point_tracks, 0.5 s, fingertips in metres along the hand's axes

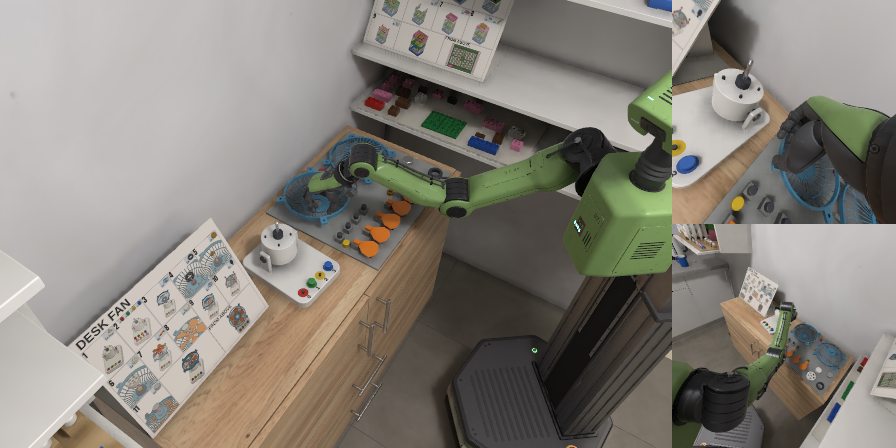R -39 -42 1521, -1 67 74, -95 -25 21, 27, tips 15 26 124, 23 68 125, 6 68 125, -10 40 66. Base. Camera 2041, 1 -67 -74
0: (320.5, 176.0, 1.431)
1: (328.9, 209.7, 1.516)
2: (312.9, 205.6, 1.525)
3 thumb: (0.015, 0.026, 0.124)
4 index: (0.023, 0.068, 0.125)
5 middle: (0.006, 0.068, 0.125)
6 ring: (-0.010, 0.040, 0.066)
base: (0.000, 0.000, 0.000)

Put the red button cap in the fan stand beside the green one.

0: (320.5, 175.8, 1.432)
1: (328.9, 209.6, 1.517)
2: (313.0, 205.5, 1.526)
3 thumb: (0.014, 0.026, 0.124)
4 index: (0.024, 0.068, 0.126)
5 middle: (0.006, 0.067, 0.125)
base: (0.081, -0.002, -0.063)
